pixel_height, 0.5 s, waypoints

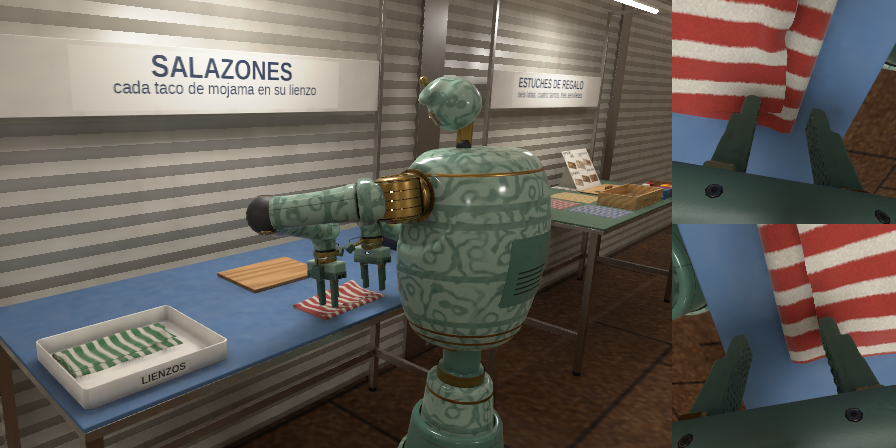R 131 594 1639, 9 99 -9, -73 13 67, 53. L -7 601 1509, 9 99 -10, 75 -13 -65, 37. Base. Camera 643, 1 24 97, 100 -2 0

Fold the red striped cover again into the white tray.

R372284049500460505497 L326299046500460502503 B500500500
